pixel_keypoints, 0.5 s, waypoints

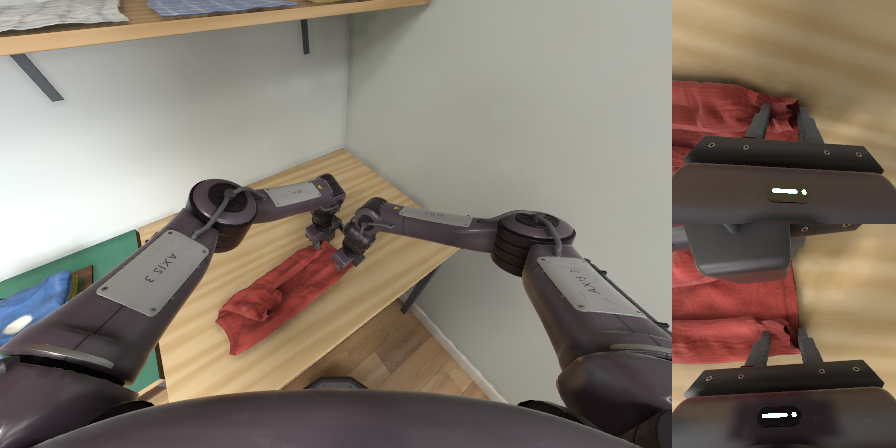R 29 129 762, -16 48 86, 74 -52 43, 40. L -50 70 813, -7 58 81, 74 -51 43, 40. Base. Head 0 50. Camera 1487, 0 -64 -77

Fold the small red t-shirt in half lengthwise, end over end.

R516536505 L486500505491521504479535504 B500500500
